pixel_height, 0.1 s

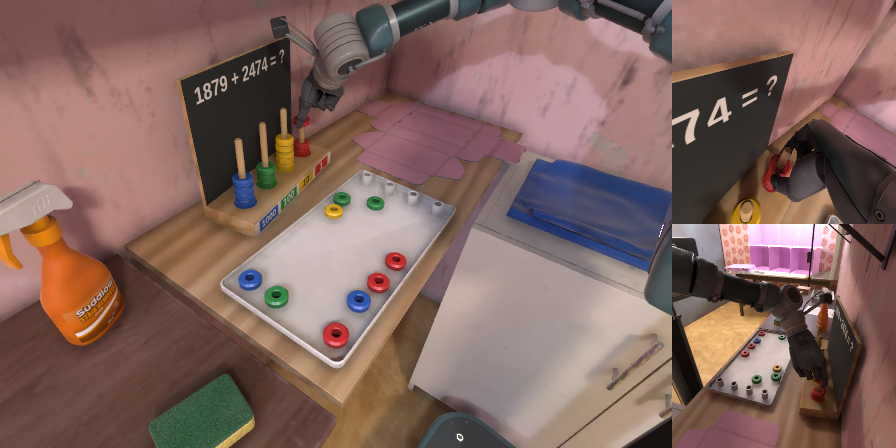R -50 339 734, -36 93 6, 16 -1 99, 17, tips 14 24 124, 15 67 125, 6 45 62, -10 43 56, -22 42 51. Camera 457, 4 65 76, 100 -6 0

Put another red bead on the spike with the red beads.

R302128091500500500485t501512498i502488497m500500500r500499500l500500500
